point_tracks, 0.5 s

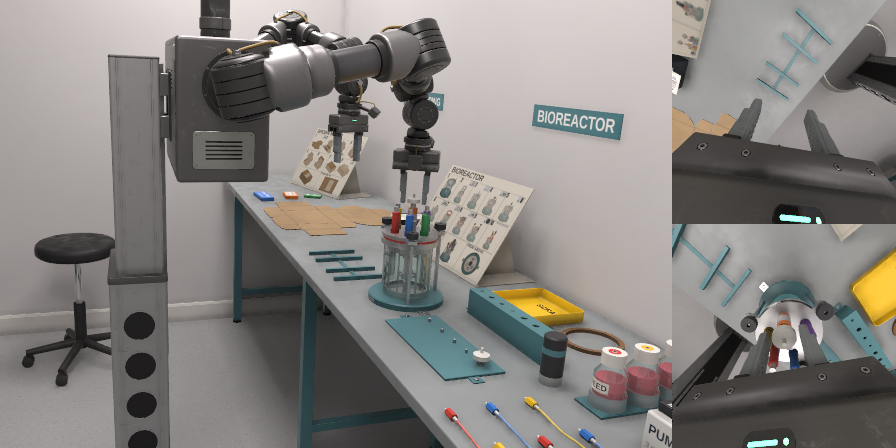R 192 -63 1571, -4 97 24, 97 10 -20, 41. L 31 -188 1791, -5 97 24, -76 12 -64, 60. Base. Camera 552, 5 -97 -24
0: (416.4, 149.3, 1.542)
1: (400.5, 196.6, 1.577)
2: (425.0, 198.7, 1.564)
10: (348.1, 113.7, 1.763)
11: (335.1, 157.4, 1.766)
12: (356.4, 155.9, 1.817)
base: (0.000, 0.000, 0.000)

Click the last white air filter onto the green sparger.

0: (417.7, 140.2, 1.535)
1: (401.6, 187.8, 1.570)
2: (426.3, 189.9, 1.558)
10: (348.3, 113.9, 1.763)
11: (335.3, 157.6, 1.766)
12: (356.6, 156.1, 1.817)
